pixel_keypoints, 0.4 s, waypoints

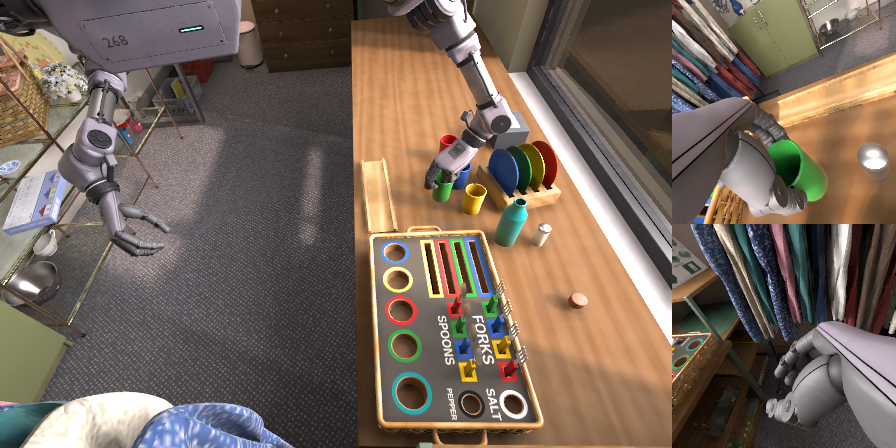R -394 29 779, 79 38 49, -9 85 -52, 26, tips 15 26 125, 22 67 125, 5 67 125, -13 68 122, -33 68 109. L 317 -133 1033, 9 61 79, 91 -37 19, 52, tips 15 -10 124, 23 -77 126, 5 -77 125, -12 -41 58, -27 -38 54. Base. Camera 851, -9 -64 -77

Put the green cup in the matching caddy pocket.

R266487499328507497322529502t500500500i500500500m500500500r500500500l500500500 L622405385616439410599453407t501484499i499509499m500507499r500500499l500499499 B500500500
